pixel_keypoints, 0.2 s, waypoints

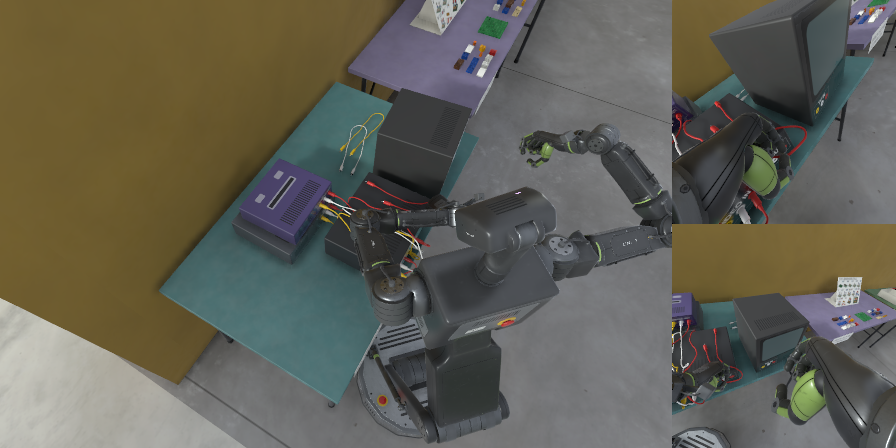R 583 -201 1250, -41 56 72, -27 -83 50, 11, tips 17 29 106, 17 65 108, 6 43 74, -10 40 66, -21 39 59. L 393 -43 1485, 27 35 90, 50 74 -44, 0, tips 18 -37 106, 19 -54 107, 6 -44 66, -10 -42 59, -22 -41 53. Base. Camera 1391, 0 -51 -86

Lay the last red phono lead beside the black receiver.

R716360500689410498682395502t499500500i500500500m500500499r500500500l500500500 L604461500608486499602476502t500509501i499489500m500500506r500502507l501501505 B500500500
